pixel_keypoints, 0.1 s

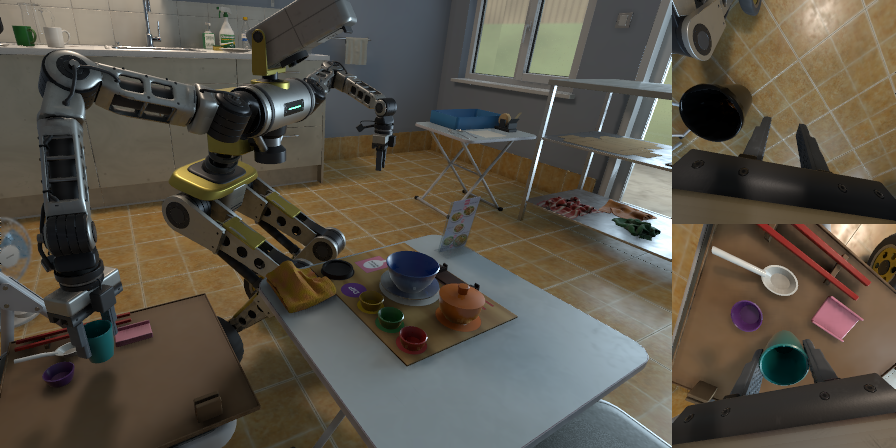R -427 206 725, -4 91 41, 25 -39 89, 52. L 162 -213 1483, -4 91 41, 36 -37 86, 36. Base. Camera 1012, 4 -91 -41

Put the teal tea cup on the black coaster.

R247583497248685504275653492 B500500500
